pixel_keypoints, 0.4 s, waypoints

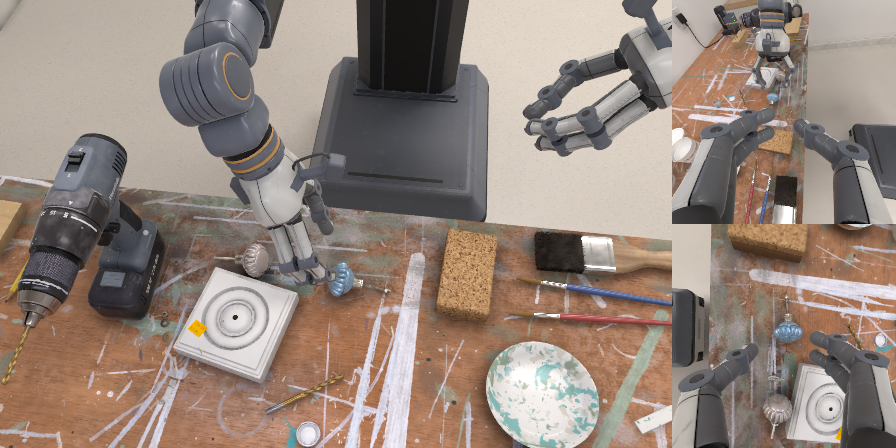R -17 29 680, 41 64 65, -9 74 -66, 56, tips 0 -37 145, 12 36 146, -12 36 146. L 207 -104 569, -78 40 48, 7 -72 69, 20, tips 0 19 146, 12 -18 147, -12 -18 147. Camera 660, -6 -53 -85

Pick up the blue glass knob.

R457481544503538539496615539t500500500i500501500m500501500 L832248500701325503709364497t500501499i500499500m500499500
